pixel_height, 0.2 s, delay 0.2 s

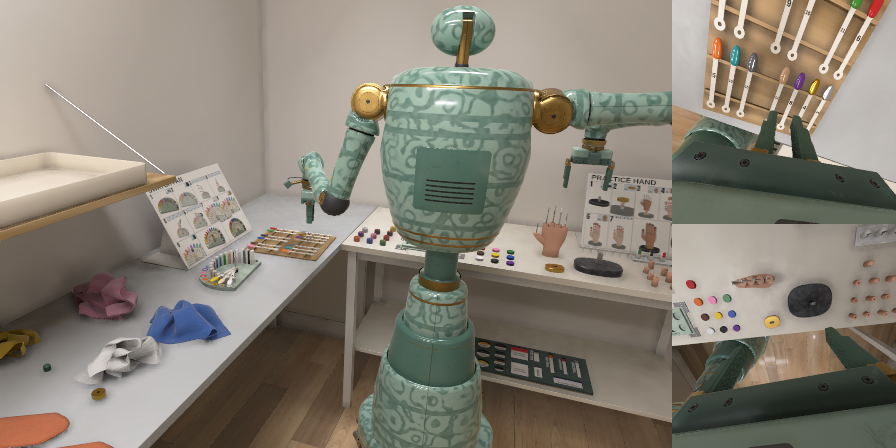R 831 362 1509, 0 100 0, 97 0 -23, 110. L -83 555 1670, -1 100 0, 16 0 99, 20. Base. Camera 654, 1 32 95, 100 -2 0

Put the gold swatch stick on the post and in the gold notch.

R584184292 L316227052501516499500
